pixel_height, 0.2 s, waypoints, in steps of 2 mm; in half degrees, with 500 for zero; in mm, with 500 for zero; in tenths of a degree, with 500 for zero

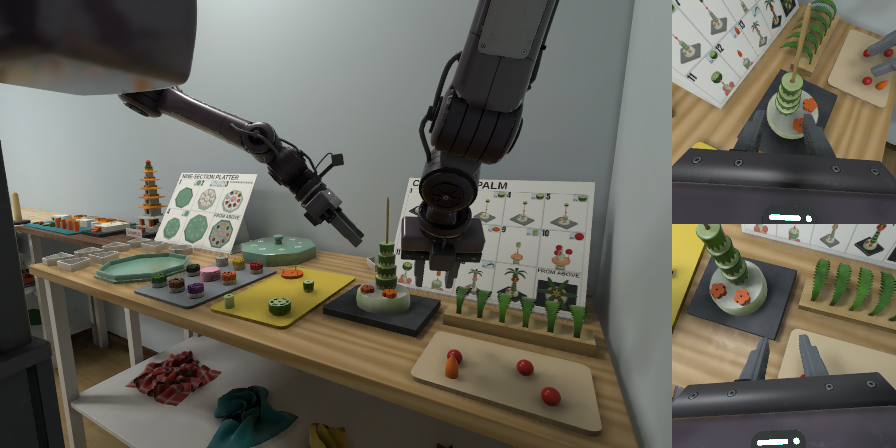R 160 193 561, 9 82 57, 99 0 -17, 36. L 43 162 741, 70 71 -9, -13 0 -99, 45. Base. Camera 1095, 0 18 98, 100 0 0

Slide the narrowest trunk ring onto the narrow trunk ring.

R433278451 L337244456500500500500 B500500500
